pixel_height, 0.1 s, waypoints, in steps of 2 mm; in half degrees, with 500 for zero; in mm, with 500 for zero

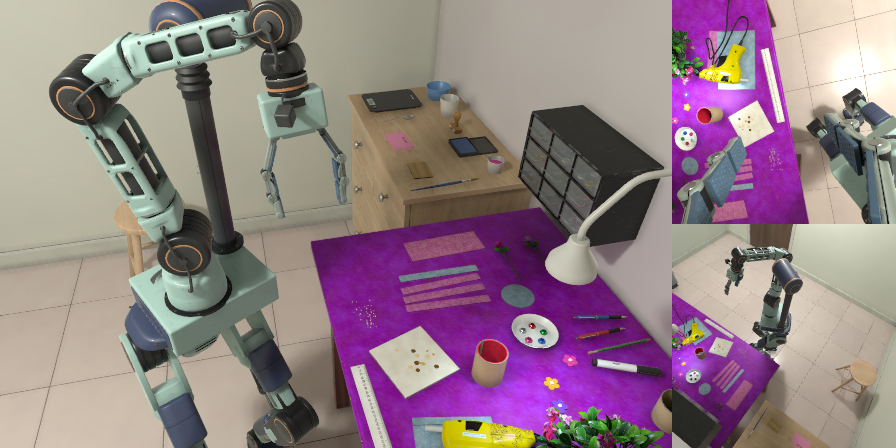R -57 517 735, 13 97 -19, -96 8 -26, 94. Camera 1776, -2 61 79, 100 3 0

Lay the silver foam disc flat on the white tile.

R338212613506505501500
